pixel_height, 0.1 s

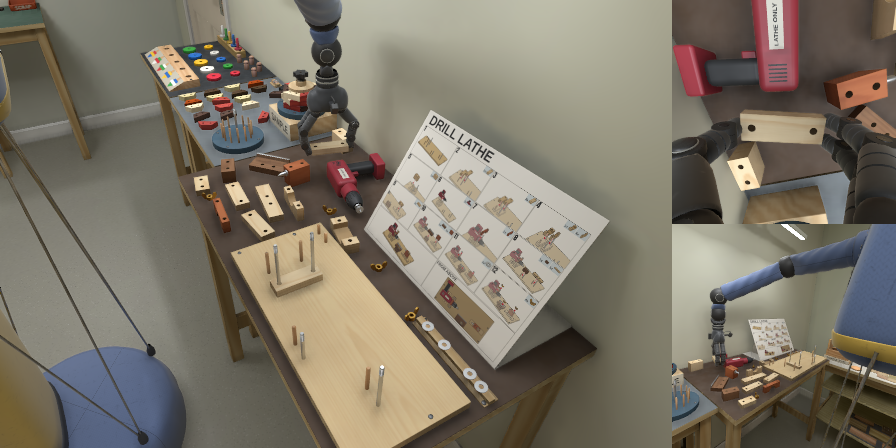R -20 670 1200, 1 100 0, -98 1 -20, 100, tips 0 -63 177, 15 59 178, -15 59 178. Base. Camera 749, 0 63 78, 100 0 0

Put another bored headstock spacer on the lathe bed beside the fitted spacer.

R324139115500497501485t500522499i500481499m500481499 B500500500
